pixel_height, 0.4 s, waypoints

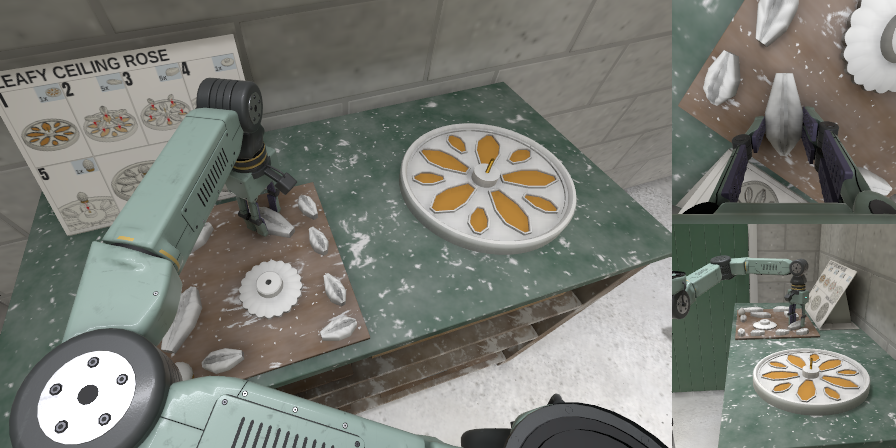R -150 519 408, 0 100 1, -50 0 -87, 45. Base. Camera 553, -2 80 59, 100 2 0

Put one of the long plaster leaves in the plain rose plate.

R263210048500500500490 B500500500
